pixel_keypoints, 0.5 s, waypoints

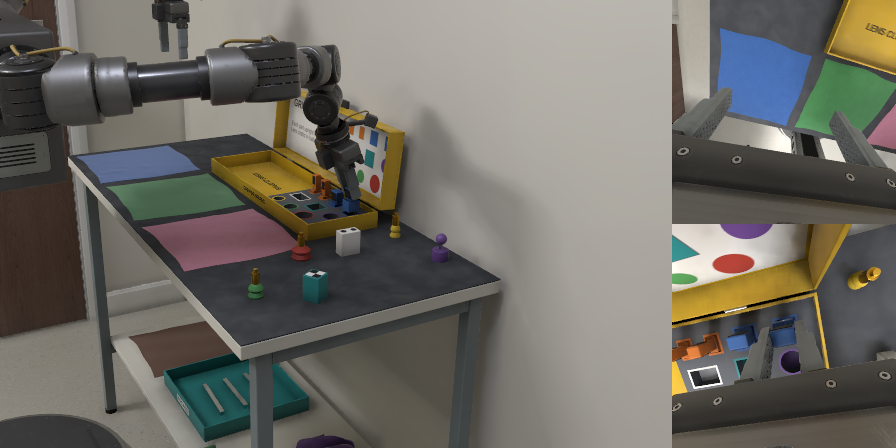R 32 -71 1726, 28 82 50, 50 32 -80, 25. L -401 -429 2021, -2 93 36, 53 32 -78, 110. Base. Camera 1436, 2 -93 -36

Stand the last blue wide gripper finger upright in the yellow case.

R498388503510457502519465505 L335166500 B500500500
